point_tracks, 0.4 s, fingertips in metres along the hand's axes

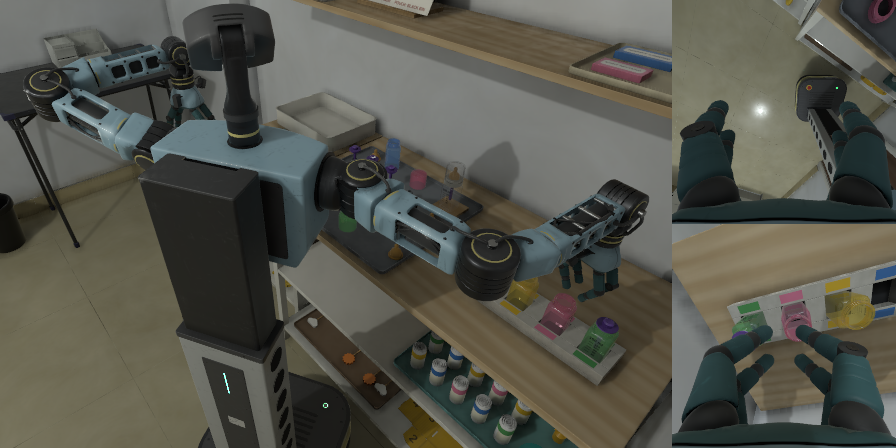R 521 134 970, 1 79 62, -44 -55 71, 23, tips 19 -19 131, 19 20 130, -19 20 130, -19 -19 131. L -403 -262 1296, 0 78 62, 94 22 -27, 112, tips 19 66 131, 19 -66 131, -19 -66 131, -19 66 131. Base. Camera 893, 0 -78 -62
0: (600.0, 243.3, 0.896)
1: (588.8, 292.9, 0.955)
2: (572.2, 279.7, 0.985)
3 thumb: (0.019, -0.019, 0.131)
4 index: (0.019, 0.020, 0.130)
5 middle: (-0.019, 0.020, 0.130)
6 ring: (-0.019, -0.019, 0.131)
10: (184.1, 89.6, 1.221)
11: (212.8, 134.2, 1.278)
12: (173.0, 126.7, 1.313)
13 thumb: (0.019, 0.066, 0.131)
14 index: (0.019, -0.066, 0.131)
15 middle: (-0.019, -0.066, 0.131)
16 ring: (-0.019, 0.066, 0.131)
base: (0.000, 0.000, 0.000)

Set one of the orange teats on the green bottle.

0: (539.9, 228.8, 0.967)
1: (530.6, 274.0, 1.030)
2: (519.7, 265.4, 1.052)
3 thumb: (0.019, -0.013, 0.129)
4 index: (0.019, 0.012, 0.128)
5 middle: (-0.019, 0.012, 0.128)
6 ring: (-0.019, -0.010, 0.128)
10: (184.0, 89.5, 1.221)
11: (212.9, 134.1, 1.278)
12: (173.1, 126.7, 1.313)
